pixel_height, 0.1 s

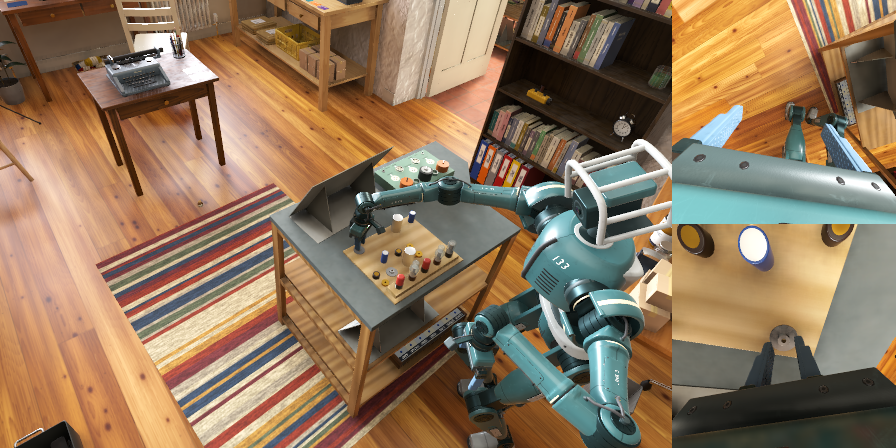R 158 1237 1145, 1 100 -1, -49 0 -87, 30. L 410 1074 571, 0 100 -1, 1 1 100, 110. Base. Camera 1282, 4 70 71, 100 -5 0

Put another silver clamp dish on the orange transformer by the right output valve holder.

R359243041500500501500 L468364208500500500500 B500500500
